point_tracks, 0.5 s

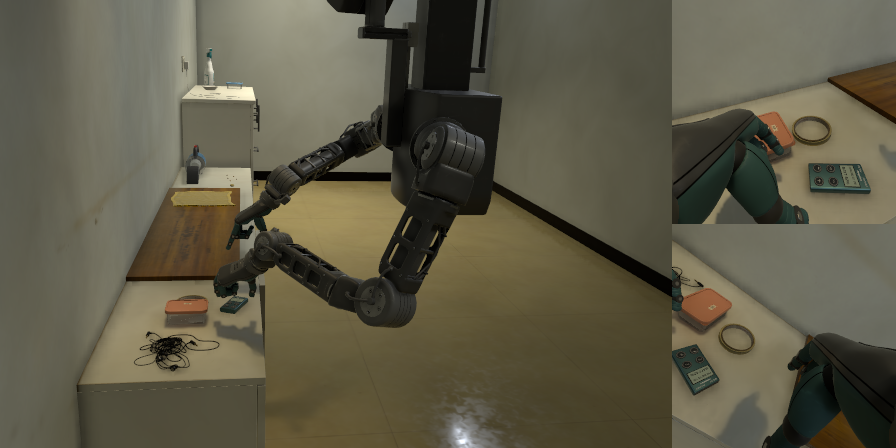R -257 65 1819, -5 96 28, -99 -1 -14, 71, tips 15 -12 123, 15 106 124, 6 43 76, -10 39 69. L -265 181 1625, -6 72 70, 100 1 7, 47, tips 15 -4 124, 16 -89 125, 6 -43 75, -10 -40 66. Base. Camera 715, 4 -96 -28
0: (247.7, 205.7, 1.786)
1: (263.0, 245.2, 1.826)
2: (231.7, 245.1, 1.813)
3: (0.015, -0.012, 0.123)
4: (0.015, 0.106, 0.124)
5: (0.006, 0.043, 0.076)
6: (-0.010, 0.039, 0.069)
10: (231.3, 261.3, 1.542)
11: (246.9, 292.1, 1.628)
12: (221.2, 292.0, 1.623)
13: (0.015, -0.004, 0.124)
14: (0.016, -0.089, 0.125)
15: (0.006, -0.043, 0.075)
16: (-0.010, -0.040, 0.066)
base: (0.000, 0.000, 0.000)

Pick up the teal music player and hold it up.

0: (247.8, 205.7, 1.786)
1: (263.1, 245.1, 1.826)
2: (231.8, 245.1, 1.813)
5: (0.006, 0.043, 0.075)
6: (-0.010, 0.040, 0.066)
10: (227.5, 257.1, 1.583)
11: (243.8, 292.6, 1.652)
12: (220.0, 290.9, 1.657)
13: (0.015, -0.006, 0.124)
14: (0.016, -0.088, 0.125)
